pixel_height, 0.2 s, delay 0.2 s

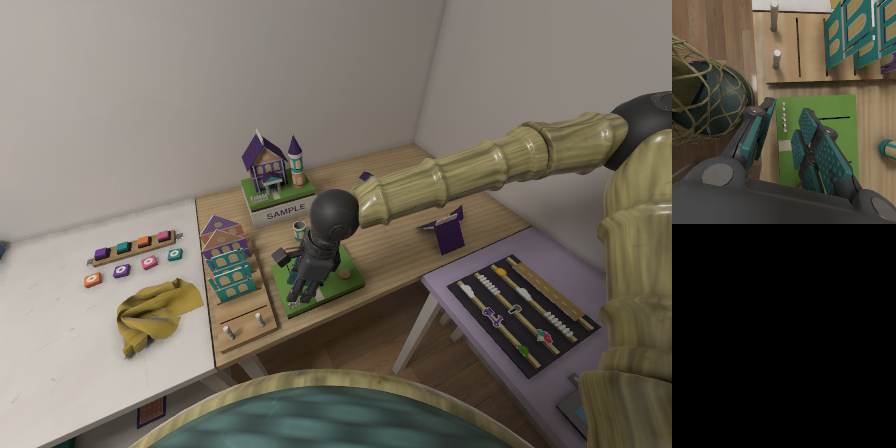R -82 504 305, -35 94 -3, -11 -1 99, 32. Base. Head 5 45. Camera 620, 0 70 71, 100 0 0

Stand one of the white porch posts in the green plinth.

R287292127500535501500
